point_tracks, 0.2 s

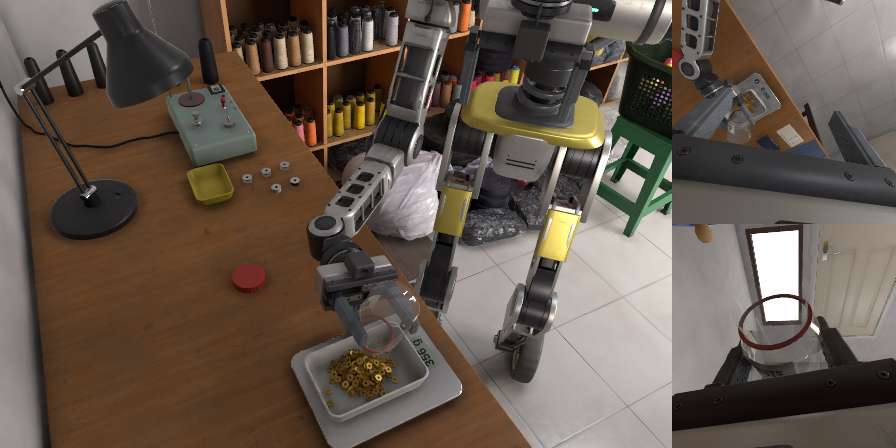R 66 138 704, 38 55 -74, 92 -13 38, 66. L 224 -154 671, -1 72 69, 94 23 -23, 110. Camera 742, 1 -72 -69
0: (348.3, 271.2, 0.793)
1: (355.7, 334.4, 0.688)
2: (413.0, 321.0, 0.720)
10: (538.7, 5.1, 0.588)
11: (566.8, 110.4, 0.656)
12: (461.1, 91.8, 0.686)

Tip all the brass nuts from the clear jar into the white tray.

0: (338.8, 264.8, 0.789)
1: (349.7, 328.7, 0.689)
2: (400.4, 319.2, 0.724)
10: (538.7, 5.1, 0.588)
11: (566.8, 110.3, 0.656)
12: (461.1, 91.8, 0.686)
